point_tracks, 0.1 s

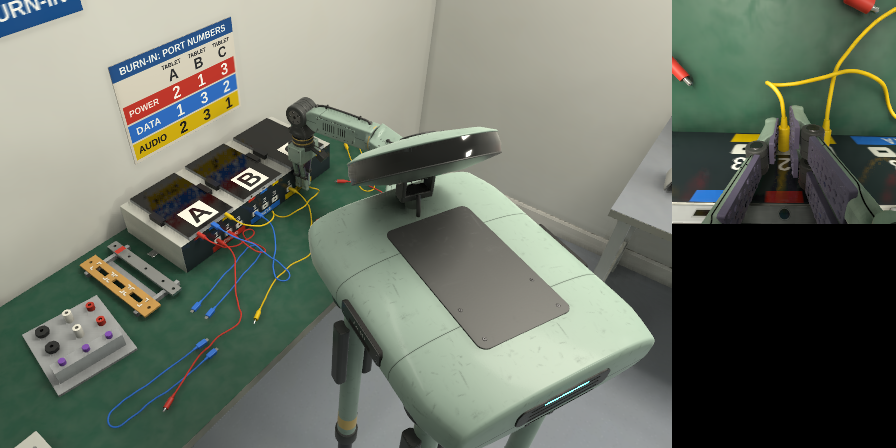R -98 -132 1739, -1 75 66, -60 53 -60, 10. Base. Camera 1125, 1 -74 -67
0: (302.4, 148.5, 1.660)
1: (306.7, 178.4, 1.748)
2: (300.5, 183.1, 1.730)
base: (0.000, 0.000, 0.000)

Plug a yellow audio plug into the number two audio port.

0: (300.5, 147.9, 1.663)
1: (303.6, 178.3, 1.750)
2: (299.5, 181.3, 1.738)
